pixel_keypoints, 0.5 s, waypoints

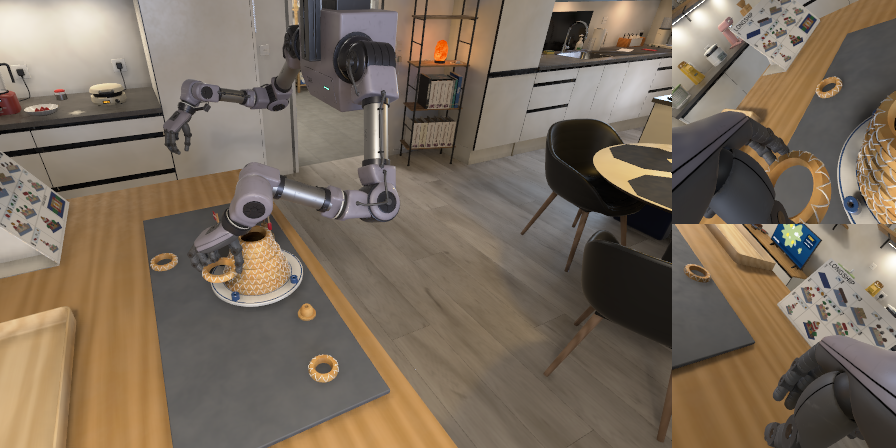R -578 -280 1487, -1 85 53, -62 41 -67, 22, tips 15 28 125, 22 65 125, 5 65 125, -11 41 66, -27 38 59. L -270 99 930, -1 86 52, 99 9 -13, 75, tips 15 -4 125, 25 -96 127, 5 -93 125, -12 -42 56, -28 -39 51. Base. Camera 1583, 1 -85 -53

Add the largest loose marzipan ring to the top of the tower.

R339340500350386497342390502t500500500i500500500m500500500r500500499l500500500 L404437578425505573396498576t500491500i500500500m500508500r500501501l500500500 B500500500
